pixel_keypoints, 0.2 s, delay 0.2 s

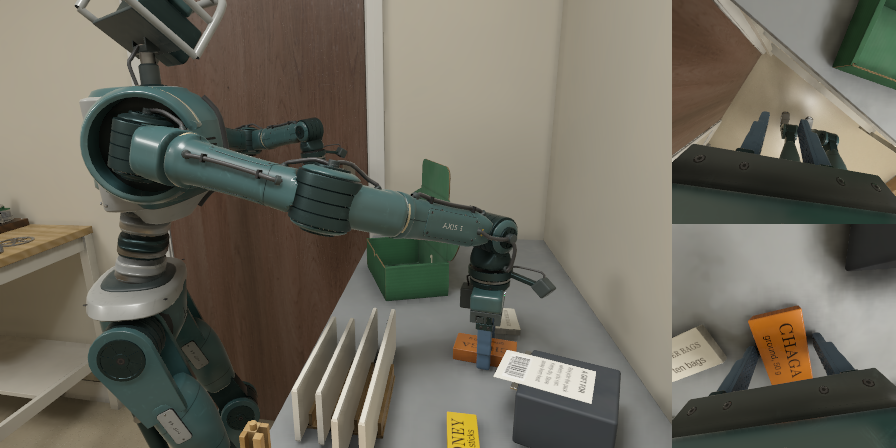R 260 216 770, 4 97 25, -40 25 -88, 76. L -41 -55 1255, 15 95 28, 18 25 -95, 40. Base. Camera 434, -4 -96 -26

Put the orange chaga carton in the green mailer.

R651588500650666497645704504
